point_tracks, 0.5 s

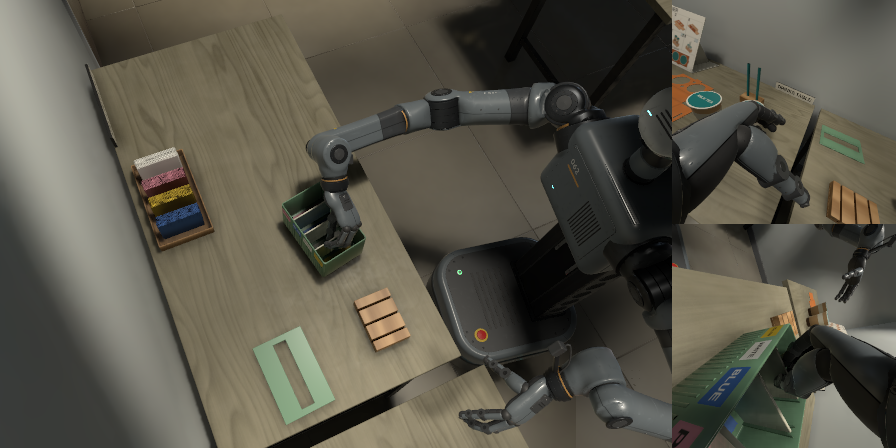R -5 35 1358, -40 69 61, 68 67 -30, 2, tips 17 38 123, 24 57 125, 6 56 125, -13 50 120. L 281 325 1097, -68 -9 73, 43 -85 30, 96, tips 17 13 122, 29 -106 124, 6 -107 125, -18 -107 121. Base. Camera 2158, 6 -40 -91
0: (353.7, 202.6, 1.286)
1: (329.8, 234.5, 1.362)
2: (336.0, 240.6, 1.355)
3: (0.017, 0.038, 0.123)
4: (0.024, 0.057, 0.125)
5: (0.006, 0.056, 0.125)
6: (-0.013, 0.050, 0.120)
10: (535.4, 408.7, 1.010)
11: (488.3, 361.1, 1.115)
12: (467.2, 416.6, 1.080)
13: (0.017, 0.013, 0.122)
14: (0.029, -0.106, 0.124)
15: (0.006, -0.107, 0.125)
16: (-0.018, -0.107, 0.121)
base: (0.000, 0.000, 0.000)

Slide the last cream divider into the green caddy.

0: (356.1, 189.0, 1.223)
1: (326.5, 219.1, 1.303)
2: (341.6, 233.9, 1.288)
3: (0.017, 0.021, 0.123)
4: (0.026, 0.074, 0.125)
5: (0.006, 0.072, 0.124)
6: (-0.015, 0.068, 0.121)
10: (535.3, 408.7, 1.010)
11: (488.2, 361.1, 1.114)
12: (467.1, 416.6, 1.080)
